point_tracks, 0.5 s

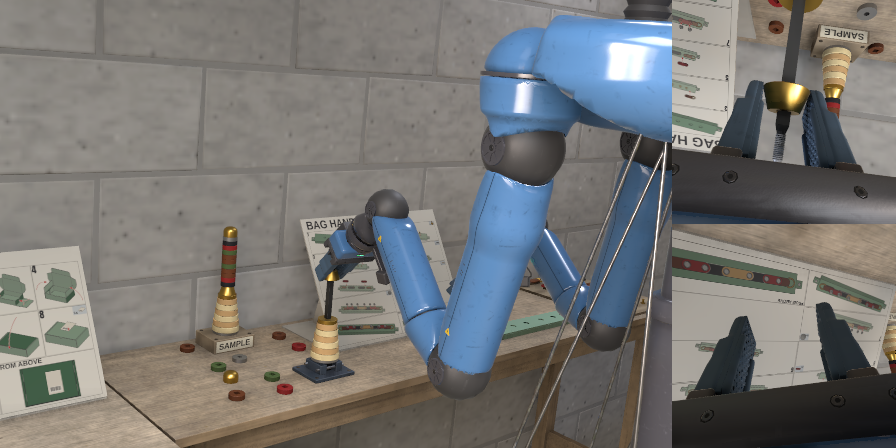R 275 147 1861, -70 64 31, -25 18 -95, 52. L -10 93 1593, -45 53 72, -83 5 -55, 35. Base. Camera 622, 8 -98 -20
0: (494.3, 254.1, 1.824)
1: (456.3, 283.1, 1.895)
2: (452.8, 290.9, 1.826)
10: (358.6, 239.0, 1.506)
11: (318.3, 271.4, 1.578)
12: (341.4, 269.1, 1.608)
base: (0.000, 0.000, 0.000)

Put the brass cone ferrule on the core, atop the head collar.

0: (494.3, 254.1, 1.824)
1: (456.3, 283.1, 1.895)
2: (452.7, 290.9, 1.827)
10: (355.6, 277.5, 1.521)
11: (316.8, 307.7, 1.594)
12: (337.7, 305.0, 1.621)
